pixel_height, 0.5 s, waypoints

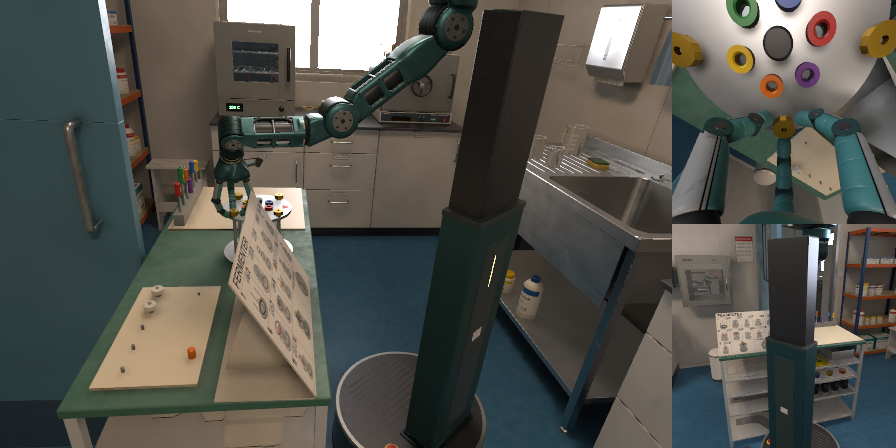R -258 482 1080, 0 100 0, 32 0 -95, 32, tips 0 -24 152, 21 12 152, -21 12 152. Base. Camera 655, 2 43 90, 100 -5 0

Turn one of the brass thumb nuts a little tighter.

R233209175500394500502t500499500i501501500m500500500 B500500500
